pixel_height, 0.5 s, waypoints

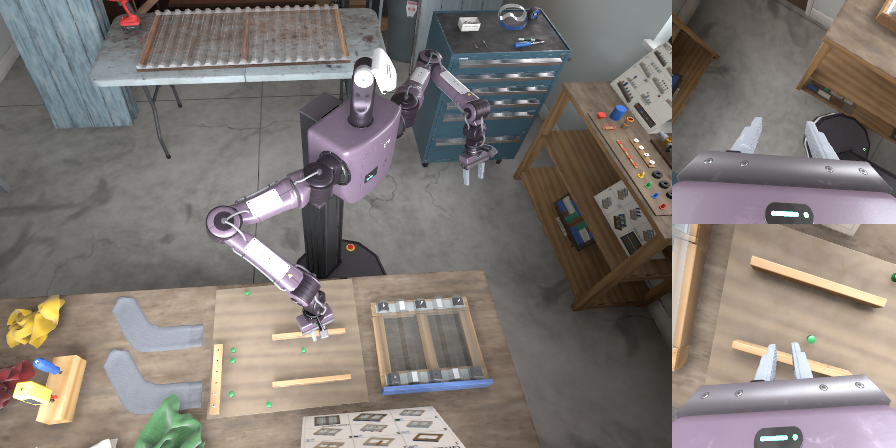R -39 1301 463, 8 98 -18, -89 -1 -46, 21. L 572 1199 1073, 19 93 -32, -87 1 -50, 62. Base. Camera 1404, 1 82 58, 100 -2 0

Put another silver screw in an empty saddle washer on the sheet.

R261362102499556499500 L473178204500500500500 B500500500
